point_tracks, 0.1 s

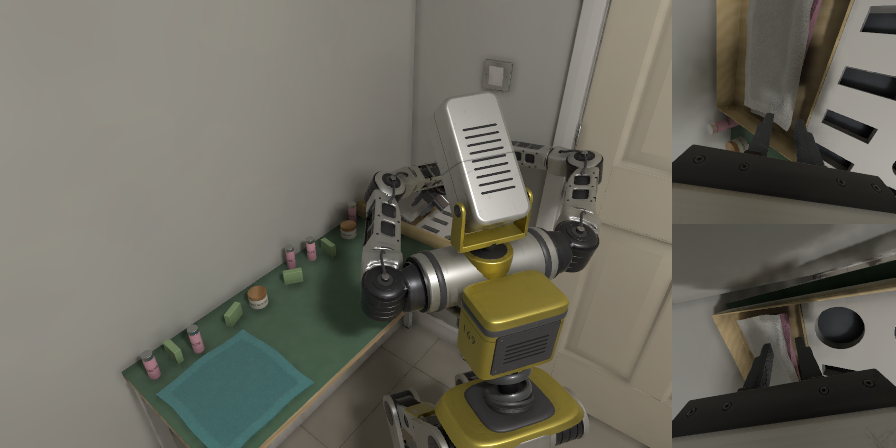R 386 -129 1608, -37 50 79, 64 75 -18, 32. L 265 -52 1501, -37 49 79, 65 74 -16, 29. Base. Camera 886, -6 -83 -56
0: (470.0, 163.7, 1.514)
1: (444.0, 179.3, 1.613)
2: (454.4, 190.5, 1.604)
10: (439.3, 185.7, 1.406)
11: (424.1, 212.4, 1.497)
12: (413.5, 200.9, 1.505)
base: (0.000, 0.000, 0.000)

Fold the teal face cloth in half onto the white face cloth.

0: (472.4, 158.6, 1.496)
1: (446.8, 176.2, 1.594)
2: (458.5, 187.5, 1.582)
10: (441.7, 180.2, 1.388)
11: (428.5, 209.7, 1.476)
12: (416.2, 197.3, 1.487)
